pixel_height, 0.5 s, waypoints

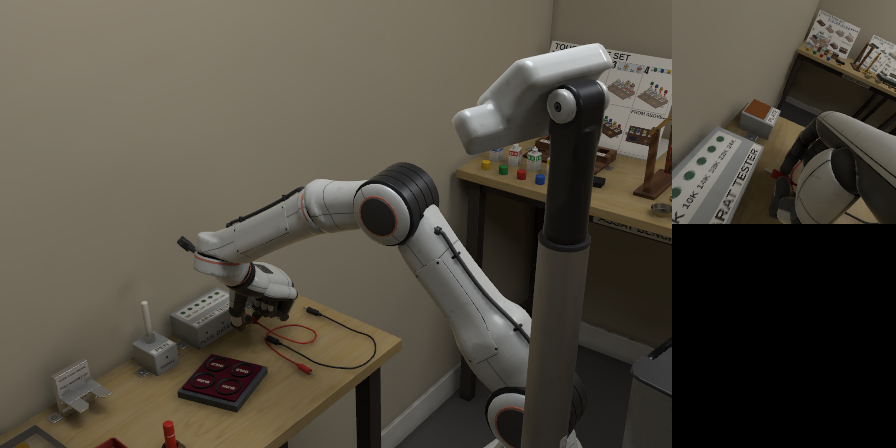R -201 978 1461, -18 97 14, 68 2 73, 0, tips 25 52 154, 26 78 157, 9 64 88, -15 61 79, -32 60 72. Camera 1006, -1 46 89, 100 3 0

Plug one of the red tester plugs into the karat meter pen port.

R252320028499498499501t502510495i502492496m500500500r500500499l501500500
